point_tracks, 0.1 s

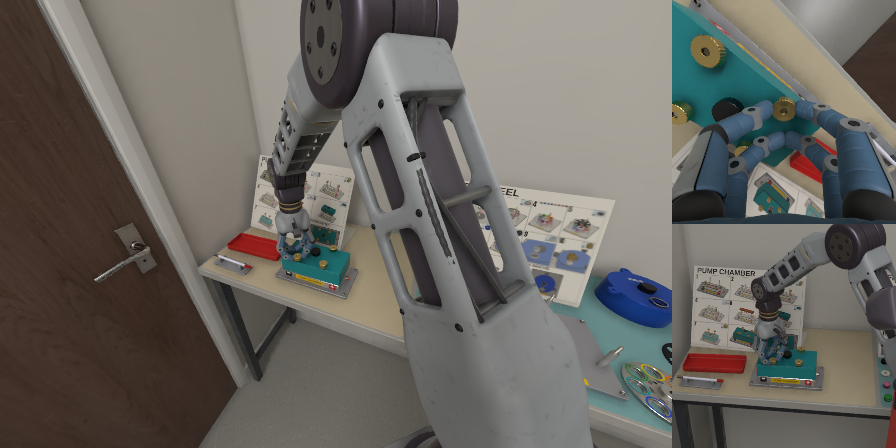R -120 84 686, 0 84 55, -94 18 -28, 20, tips 19 -17 146, 18 18 146, -18 6 143, -18 -5 143. Base. Head -18 33. Camera 541, 0 -84 -54
0: (291.2, 217.0, 0.620)
1: (301.7, 249.4, 0.692)
2: (288.7, 252.2, 0.680)
3: (0.019, -0.017, 0.146)
4: (0.018, 0.018, 0.146)
5: (-0.018, 0.006, 0.143)
6: (-0.018, -0.005, 0.143)
base: (0.000, 0.000, 0.000)
head: (-0.319, 0.574)

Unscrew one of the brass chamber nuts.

0: (288.0, 217.6, 0.616)
1: (295.9, 249.7, 0.689)
2: (289.4, 253.6, 0.674)
3: (0.019, -0.002, 0.139)
4: (0.018, -0.004, 0.137)
5: (-0.018, -0.006, 0.137)
6: (-0.018, 0.007, 0.137)
head: (-0.316, 0.574)
